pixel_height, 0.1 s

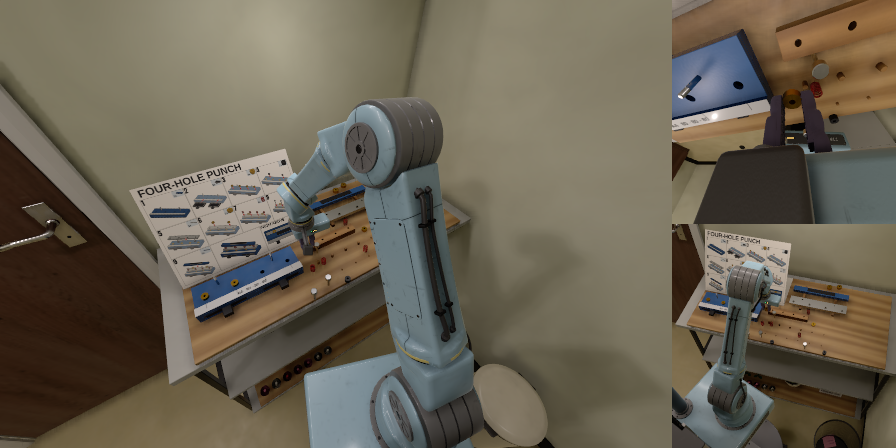R -94 553 464, 0 100 0, 89 0 46, 17. Head -12 45. Camera 642, 0 71 71, 100 0 0

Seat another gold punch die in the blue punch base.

R287251088500497500483 E500500
